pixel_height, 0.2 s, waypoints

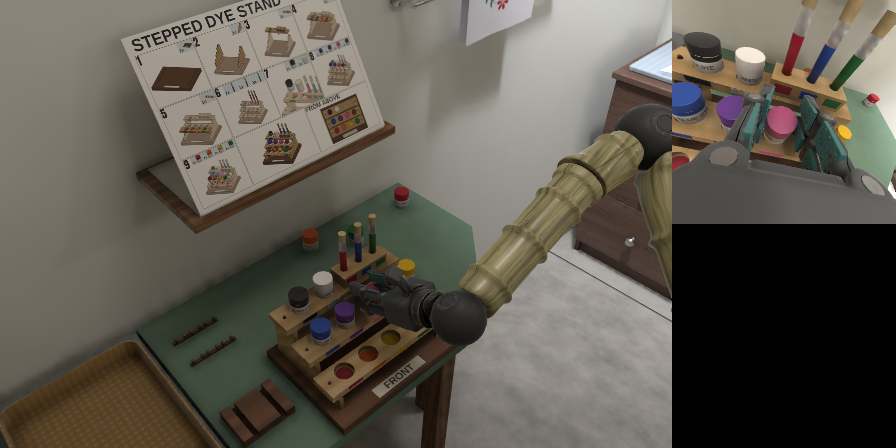R 27 830 821, -58 41 70, 77 -1 64, 36. Base. Camera 976, -3 63 77, 100 4 0

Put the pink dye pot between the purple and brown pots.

R367289142494500496496 B500500500
